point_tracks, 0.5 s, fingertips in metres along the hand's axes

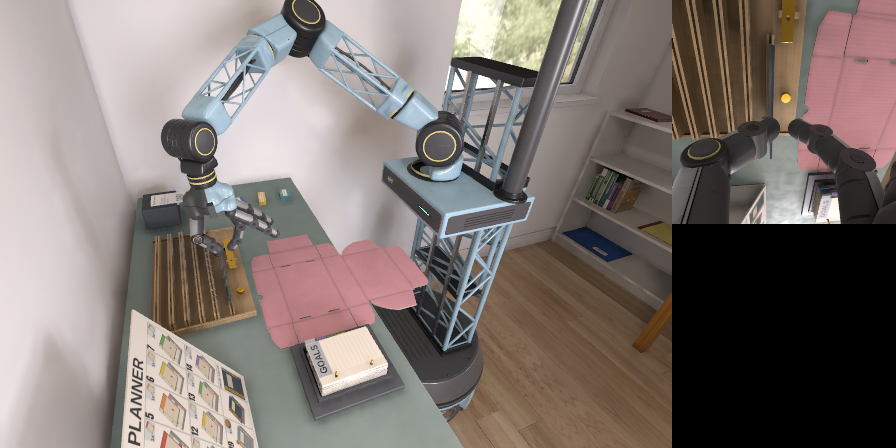R -279 52 909, 8 81 58, 93 -27 26, 8, tips 0 -16 176, 30 125 157, 0 14 178, -30 125 157. Base. Camera 717, 3 -84 -55
0: (210.0, 203.3, 0.840)
1: (217.7, 245.5, 0.906)
2: (228.8, 242.3, 0.913)
3 thumb: (0.000, -0.016, 0.176)
4 index: (0.030, 0.125, 0.157)
5 middle: (0.000, 0.014, 0.178)
6 ring: (-0.030, 0.125, 0.157)
base: (0.000, 0.000, 0.000)

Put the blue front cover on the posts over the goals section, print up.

0: (206.8, 208.4, 0.844)
1: (214.3, 250.0, 0.909)
2: (225.4, 246.9, 0.916)
4 index: (0.030, 0.124, 0.157)
6 ring: (-0.030, 0.124, 0.157)
